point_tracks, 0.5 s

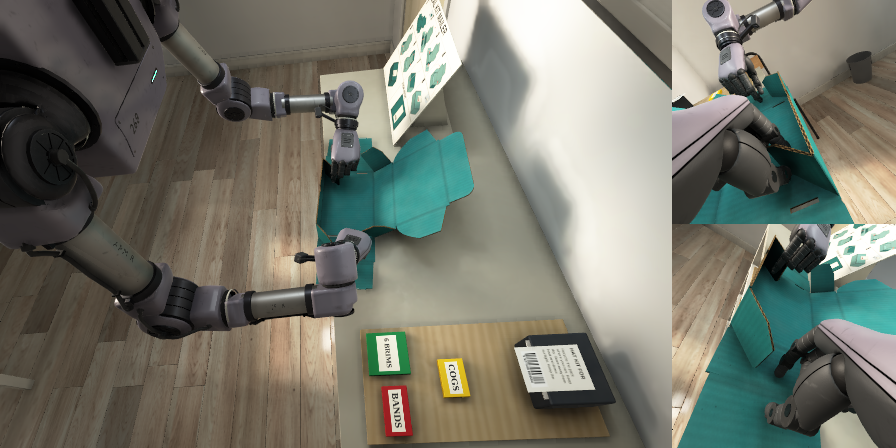R 27 86 829, 5 54 84, 30 -81 50, 17, tips 15 24 124, 22 69 125, 5 44 74, -11 40 66, -27 37 59. L -1 -135 967, -10 69 71, 0 -72 70, 0, tips 9 -42 122, 21 -52 125, 5 -45 63, -12 -43 56, -28 -40 51. Base. Camera 1559, -8 -55 -83
0: (344.4, 232.8, 0.728)
1: (343.6, 264.1, 0.819)
2: (347.8, 251.1, 0.838)
3: (0.015, 0.024, 0.124)
4: (0.022, 0.069, 0.125)
5: (0.005, 0.044, 0.074)
6: (-0.011, 0.040, 0.066)
7: (-0.027, 0.037, 0.059)
10: (339.5, 140.6, 0.882)
11: (334.8, 174.4, 0.974)
12: (334.8, 178.6, 0.960)
13: (0.009, -0.042, 0.122)
14: (0.021, -0.052, 0.125)
15: (0.005, -0.045, 0.063)
16: (-0.012, -0.043, 0.056)
17: (-0.028, -0.040, 0.051)
base: (0.000, 0.000, 0.000)

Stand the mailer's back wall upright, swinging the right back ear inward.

0: (343.6, 234.6, 0.733)
1: (343.0, 265.7, 0.824)
2: (347.3, 252.7, 0.843)
3: (0.015, 0.024, 0.125)
4: (0.023, 0.068, 0.125)
10: (338.4, 128.8, 0.842)
11: (333.9, 161.5, 0.946)
12: (333.8, 172.0, 0.914)
13: (0.016, -0.014, 0.124)
14: (0.023, -0.074, 0.126)
15: (0.005, -0.043, 0.073)
16: (-0.012, -0.040, 0.064)
17: (-0.027, -0.038, 0.058)
